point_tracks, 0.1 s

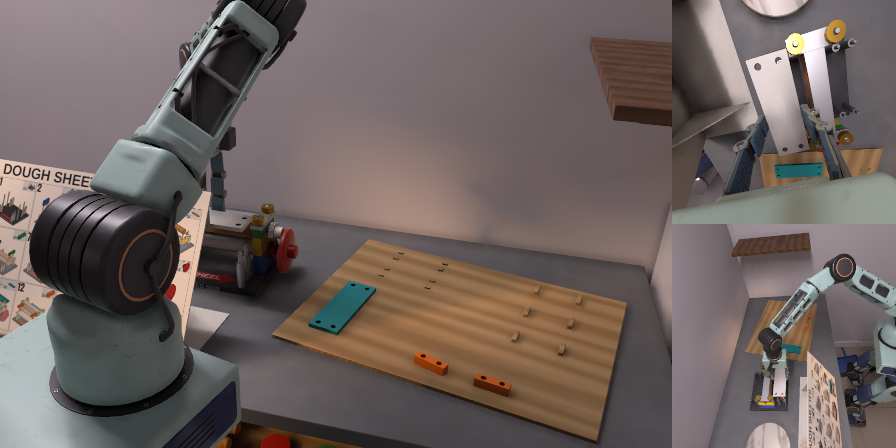R -237 -27 1288, -3 90 43, 27 -41 87, 57. Base. Camera 1509, 2 -90 -44
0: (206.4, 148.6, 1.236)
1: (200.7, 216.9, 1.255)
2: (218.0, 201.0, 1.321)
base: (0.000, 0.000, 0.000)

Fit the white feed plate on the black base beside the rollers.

0: (206.8, 162.8, 1.246)
1: (202.6, 229.1, 1.270)
2: (217.5, 214.2, 1.329)
